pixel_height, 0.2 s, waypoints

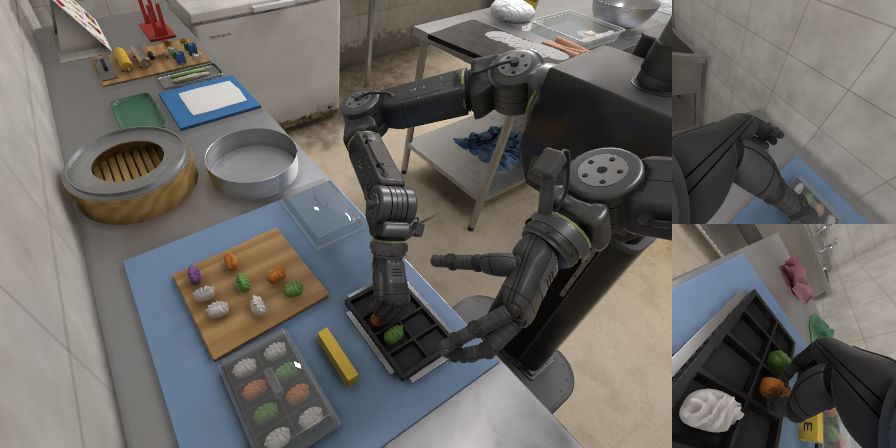R 84 630 380, -31 94 -13, 32 -2 -95, 7, tips 13 25 104, 14 52 105, 6 37 58, -8 35 51, -18 33 46. L 116 356 230, -87 48 11, 5 -14 99, 81, tips 13 10 103, 18 -89 104, 3 -90 105, -11 -90 102, -24 -88 86. Camera 671, 0 72 70, 100 0 0

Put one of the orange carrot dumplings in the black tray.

R381313042500500500502t499497500i499504500m500499502r500500501l500500501 L443301315500500500500
